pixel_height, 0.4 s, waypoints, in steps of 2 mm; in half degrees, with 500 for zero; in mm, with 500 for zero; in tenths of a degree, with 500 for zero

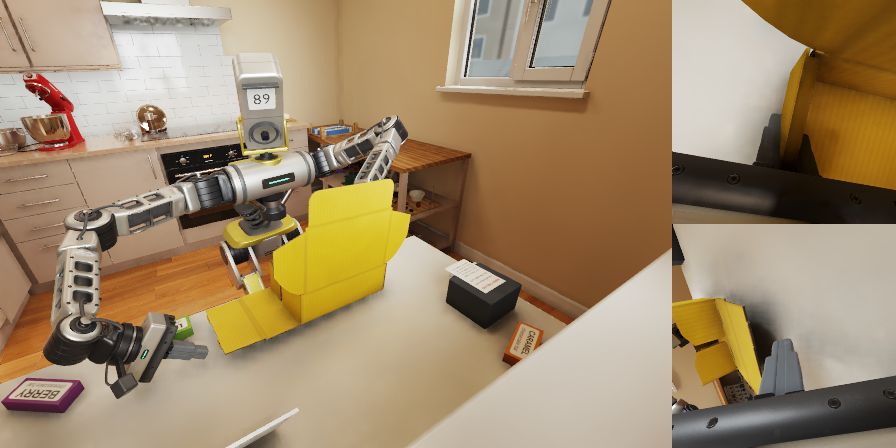R -293 501 429, 66 64 40, -48 76 -43, 0. L 74 506 689, 11 94 -32, -82 -9 -57, 9. Base. Camera 1309, -2 45 89, 100 3 0

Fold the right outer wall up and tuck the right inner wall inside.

R207348403500500500500 L368272400498501499491 B500500500
